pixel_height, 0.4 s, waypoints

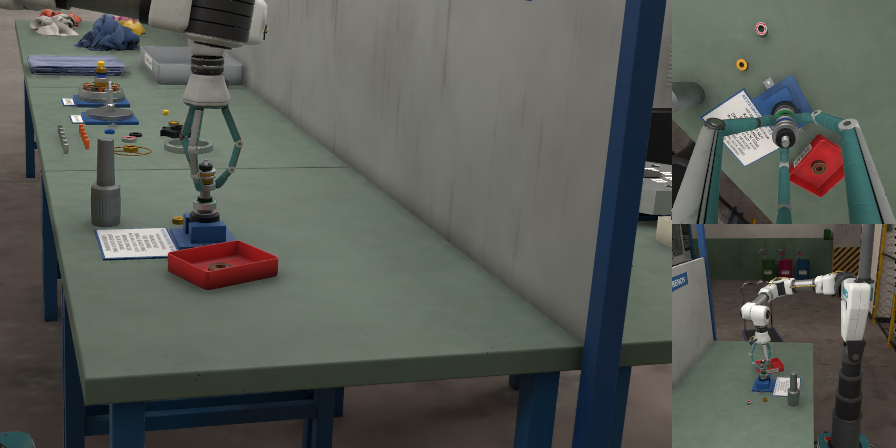R -216 496 2015, 0 100 0, 71 0 -71, 31, tips 0 -20 197, 20 11 198, -20 12 199. Base. Camera 610, 1 27 96, 100 -5 0

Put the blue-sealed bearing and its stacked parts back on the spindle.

R204193092500500500496t500529489i456480479m543476479 B500500500
